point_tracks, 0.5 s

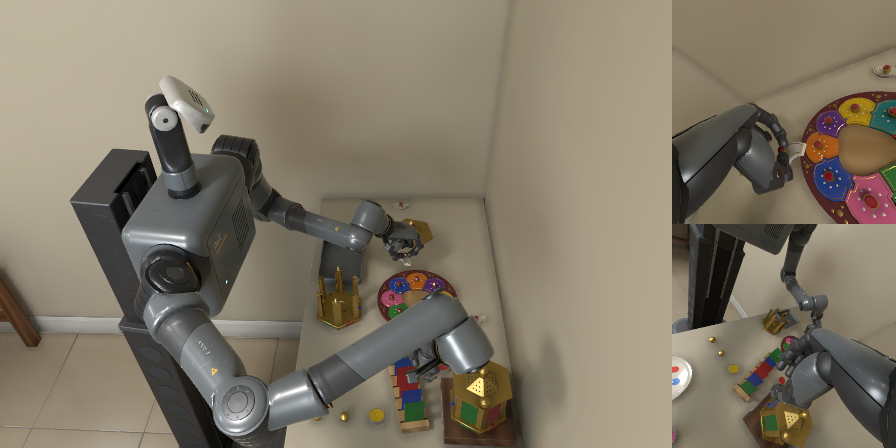R 168 274 1123, 7 74 67, -31 -62 72, 21, tips 17 28 124, 25 66 125, 6 65 124, -13 40 66. L 193 91 1652, 6 73 69, -86 38 -33, 0, tips 17 -36 107, 25 -58 109, 6 -45 63, -14 -43 56. Base. Camera 2050, -6 -74 -67
0: (425.3, 327.7, 1.042)
1: (427.6, 375.5, 1.108)
2: (418.7, 358.2, 1.137)
3: (0.017, 0.028, 0.124)
4: (0.025, 0.066, 0.125)
5: (0.006, 0.065, 0.124)
6: (-0.013, 0.040, 0.066)
10: (404.7, 224.4, 1.570)
11: (400.8, 256.8, 1.649)
12: (406.7, 254.0, 1.655)
13: (0.017, -0.036, 0.107)
14: (0.025, -0.058, 0.109)
15: (0.006, -0.045, 0.063)
16: (-0.014, -0.043, 0.056)
base: (0.000, 0.000, 0.000)

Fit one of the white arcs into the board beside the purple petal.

0: (425.4, 327.8, 1.042)
1: (427.7, 375.7, 1.108)
2: (418.7, 358.3, 1.138)
3: (0.017, 0.027, 0.124)
4: (0.025, 0.066, 0.124)
6: (-0.013, 0.040, 0.067)
10: (426.9, 256.7, 1.540)
11: (421.8, 287.5, 1.621)
12: (429.0, 286.6, 1.621)
13: (0.020, -0.047, 0.102)
14: (0.024, -0.047, 0.102)
16: (-0.013, -0.043, 0.056)
